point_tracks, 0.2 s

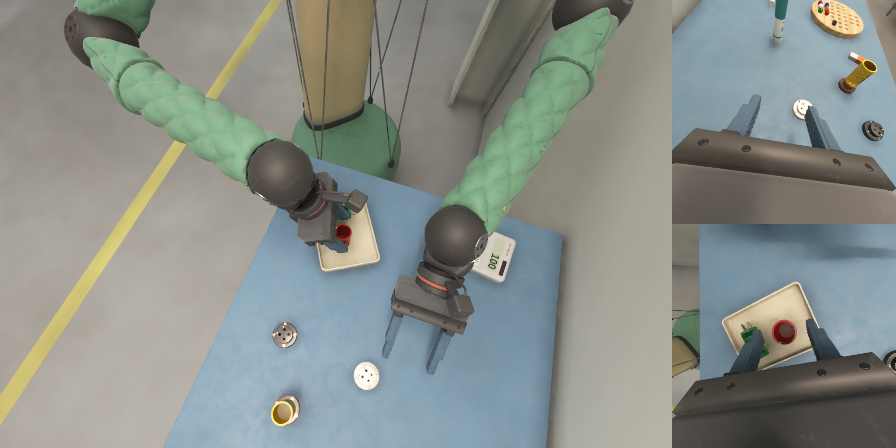R 10 12 627, 41 39 83, -4 91 -41, 60. L 118 213 538, -28 94 19, -94 -31 11, 62. Camera 654, 2 -41 -91
0: (310.3, 201.4, 0.528)
1: (341.1, 210.5, 0.643)
2: (339.7, 249.7, 0.611)
10: (433.9, 288.1, 0.515)
11: (383.8, 346.6, 0.542)
12: (433.6, 364.8, 0.533)

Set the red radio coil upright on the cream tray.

0: (306.9, 194.8, 0.509)
1: (339.3, 205.6, 0.624)
2: (337.7, 245.7, 0.591)
10: (434.0, 288.0, 0.515)
11: (383.8, 346.5, 0.542)
12: (433.6, 364.7, 0.533)
